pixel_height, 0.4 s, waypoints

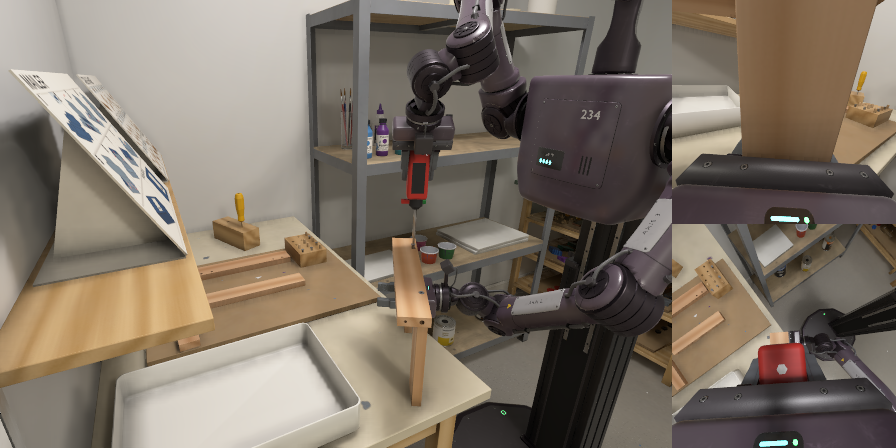R 168 187 778, 5 91 41, 100 -1 -10, 42. L 109 489 798, -99 1 13, 13 0 99, 59. Base. Camera 574, 0 36 93, 100 1 0

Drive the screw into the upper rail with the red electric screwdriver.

R415176379499503500490 L381294085500497500490 B500500500
